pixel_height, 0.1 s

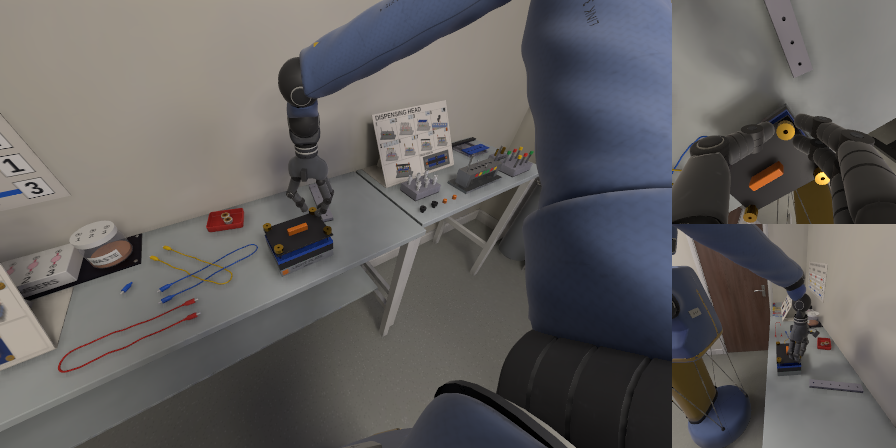R -77 470 609, 1 100 0, 99 -1 -17, 25, tips 0 -24 176, 15 23 178, -15 23 178. Base. Camera 592, 0 66 75, 100 0 0

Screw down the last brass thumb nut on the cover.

R311206123500453500499t500500500i500500500m500499500 B500500500
